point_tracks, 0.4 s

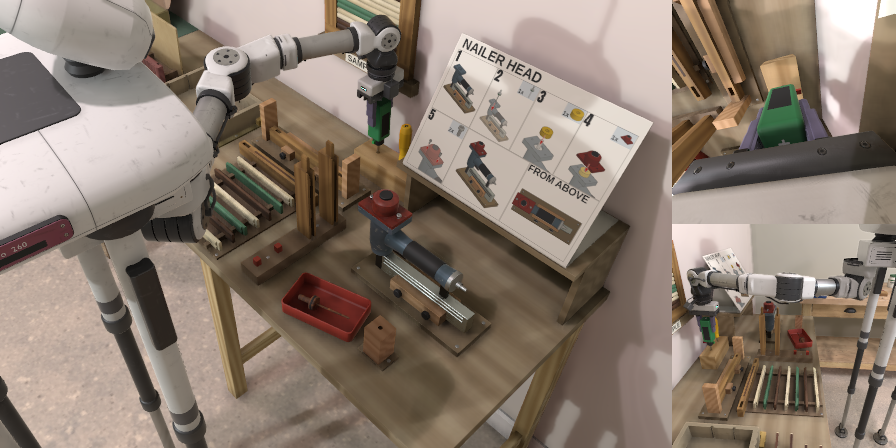R 106 -263 1585, 1 71 71, 73 -49 48, 42. Base. Camera 1110, 0 -71 -70
0: (380.1, 73.4, 1.500)
1: (369.4, 121.1, 1.570)
2: (387.0, 110.9, 1.599)
base: (0.000, 0.000, 0.000)

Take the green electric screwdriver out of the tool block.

0: (383.6, 43.3, 1.447)
1: (373.1, 93.2, 1.519)
2: (388.4, 84.9, 1.544)
